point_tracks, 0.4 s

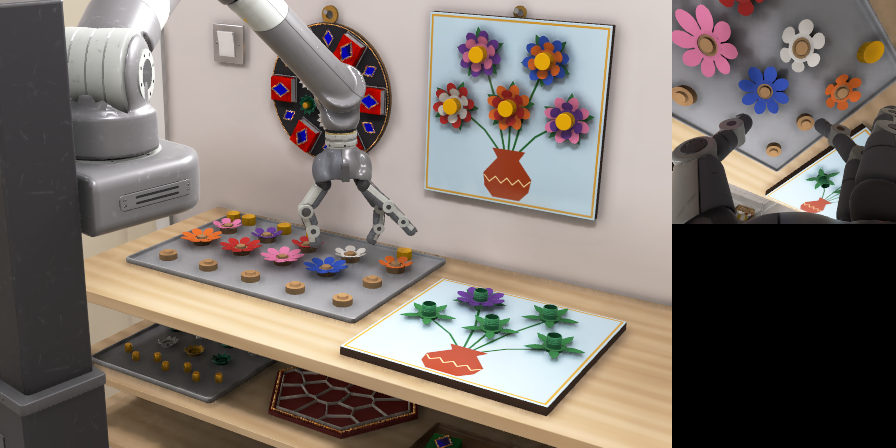R 16 21 1905, 3 96 28, 99 -6 9, 86, tips 0 -56 176, 30 122 159, 0 53 178, -30 125 157. Base. Camera 1527, 1 -95 -32
0: (341.3, 173.3, 1.872)
1: (315.8, 235.7, 1.901)
2: (370.5, 232.4, 1.910)
3: (0.000, -0.056, 0.176)
4: (0.030, 0.122, 0.159)
5: (0.000, 0.053, 0.178)
6: (-0.030, 0.125, 0.157)
base: (0.000, 0.000, 0.000)

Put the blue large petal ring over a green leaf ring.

0: (322.7, 183.0, 1.901)
1: (298.0, 245.0, 1.925)
2: (351.9, 240.7, 1.941)
4: (0.030, 0.125, 0.157)
